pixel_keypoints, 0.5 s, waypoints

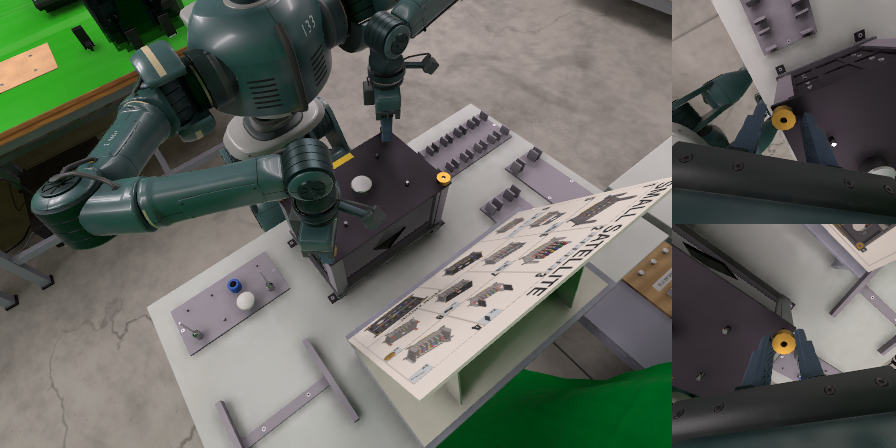R -12 43 630, 11 53 84, -11 85 -52, 26. L 109 -209 791, 11 52 85, -1 85 -53, 42. Base. Camera 763, -11 -53 -84

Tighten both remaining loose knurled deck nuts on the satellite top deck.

R480482512493530500492546520 L549286501549361515549351487
